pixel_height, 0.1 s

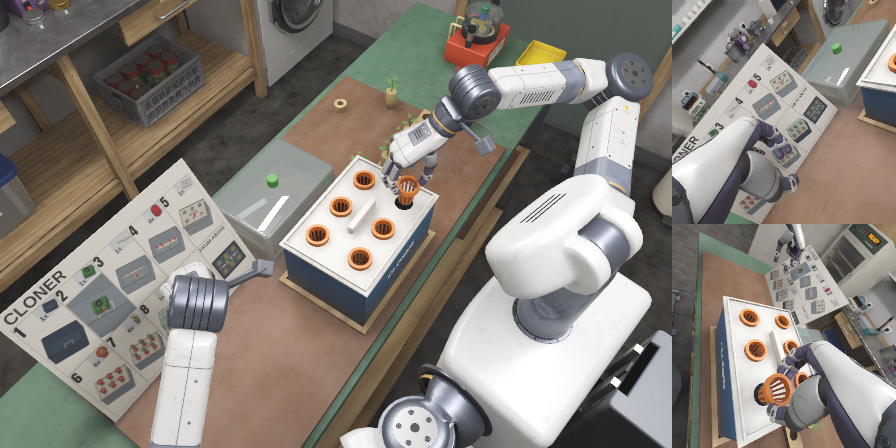R 138 792 649, 0 100 0, -97 0 -26, 41, tips 15 18 124, 24 74 125, 7 74 125, -11 43 56, -22 42 51. L -223 803 388, 1 100 -2, 52 -3 -85, 28, tips 15 -25 125, 23 -69 125, 7 -68 125, -10 -40 66, -21 -39 59. Base. Camera 1022, 0 82 57, 100 1 0

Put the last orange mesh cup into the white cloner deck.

R406183225500500500485t500509499i499496499m500495499r500499500l501500500 L208305218500500500499t500500500i500500500m500499500r500500500l500500500 B500500500
